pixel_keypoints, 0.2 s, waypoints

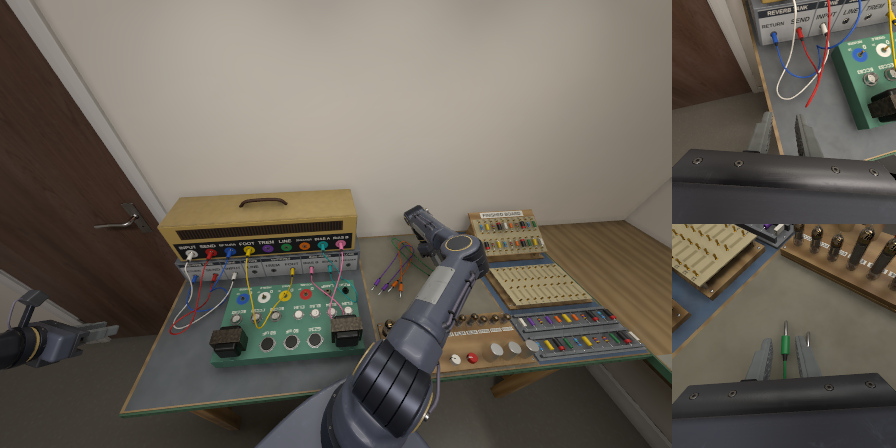R 415 161 871, 51 85 10, -69 48 -55, 28. L -565 256 548, 14 22 96, 97 15 -18, 28. Base. Head -40 41. Camera 759, 0 -75 -66

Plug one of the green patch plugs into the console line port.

R591522503608556501602567502 L200676501
